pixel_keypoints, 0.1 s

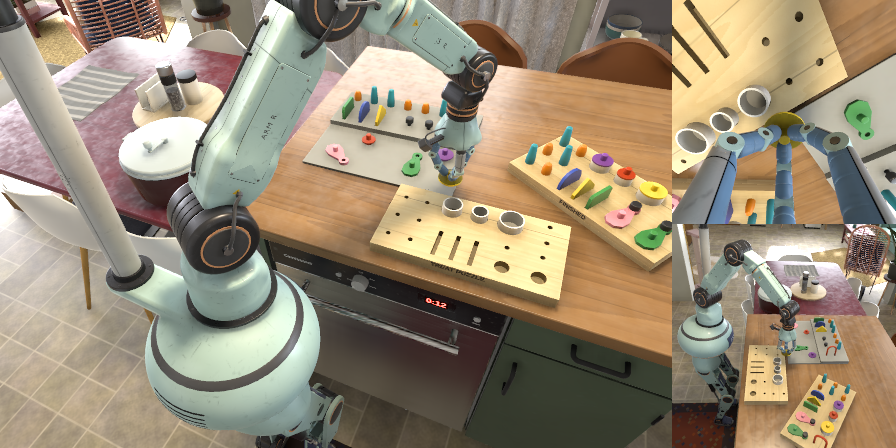R 255 -116 1006, 6 68 73, -5 -73 68, 10, tips 0 -12 146, 12 7 146, -11 7 146. Base. Camera 1690, -6 -68 -73

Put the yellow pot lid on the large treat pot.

R643362469635436474633427468t500505498i495497497m505496497 B500500500
